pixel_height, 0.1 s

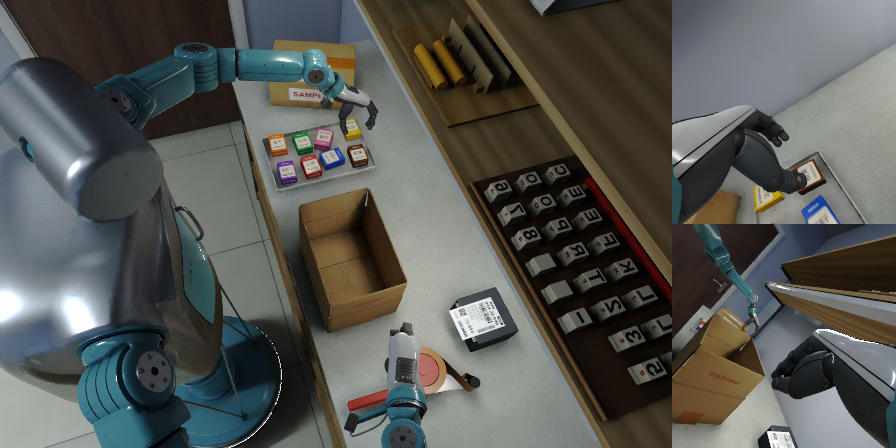R 151 880 249, 8 82 57, 12 -57 81, 0, tips 15 41 124, 21 51 126, 4 49 125. L 101 1005 877, 9 97 -24, -94 0 -33, 55, tips 15 -12 124, 21 -82 126, 4 -82 125. Base. Camera 1161, 4 87 49, 100 -4 0

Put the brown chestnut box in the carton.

R394335282500500500500t500502499i500497499m500499500 L356126155500500500501t500500500i500500500m500500500 B492532468
